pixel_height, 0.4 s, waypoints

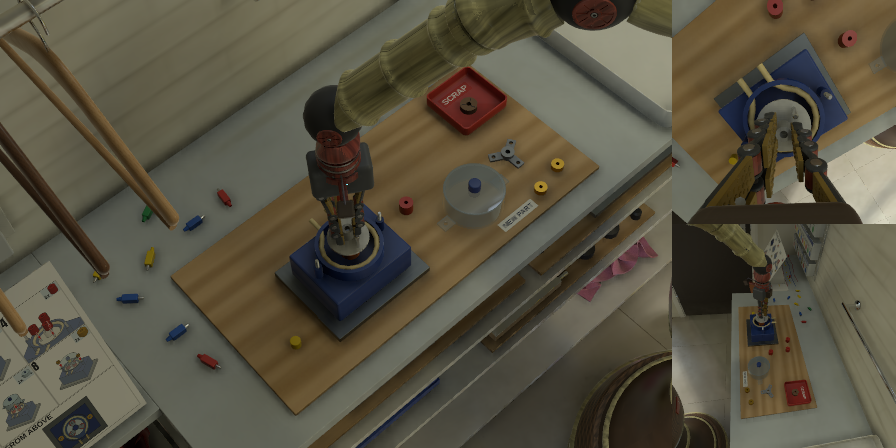R -74 1404 898, 1 100 0, 99 -1 15, 15. Camera 1563, -5 84 54, 100 7 0

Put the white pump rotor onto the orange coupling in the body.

R346229149500500500494
